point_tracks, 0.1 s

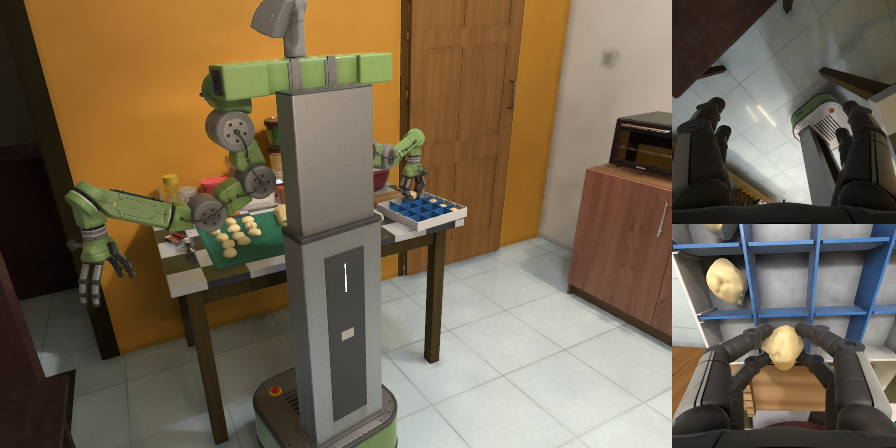R 344 -132 2084, 4 92 39, -85 23 -47, 24, tips 19 -20 146, 18 20 146, -18 20 147, -18 -20 146. L -616 171 1255, 4 92 38, 21 -38 90, 126, tips 18 74 147, 18 -74 147, -18 -74 147, -18 74 147. Base. Camera 754, -4 -92 -39
0: (411.9, 167.9, 2.037)
1: (415.0, 192.7, 2.094)
2: (407.5, 194.7, 2.074)
3: (0.019, -0.020, 0.146)
4: (0.018, 0.020, 0.146)
5: (-0.018, 0.020, 0.147)
6: (-0.018, -0.020, 0.146)
10: (97.6, 246.0, 1.209)
11: (124.8, 273.0, 1.321)
12: (89.5, 300.3, 1.189)
13: (0.018, 0.074, 0.147)
14: (0.018, -0.074, 0.147)
15: (-0.018, -0.074, 0.147)
16: (-0.018, 0.074, 0.147)
base: (0.000, 0.000, 0.000)

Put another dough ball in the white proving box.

0: (411.8, 170.0, 2.041)
1: (414.8, 194.7, 2.097)
2: (407.6, 196.6, 2.078)
3: (0.019, -0.020, 0.147)
4: (0.018, 0.019, 0.146)
5: (-0.018, 0.019, 0.146)
6: (-0.018, -0.019, 0.146)
10: (97.5, 246.0, 1.209)
11: (124.7, 273.1, 1.321)
12: (89.5, 300.3, 1.189)
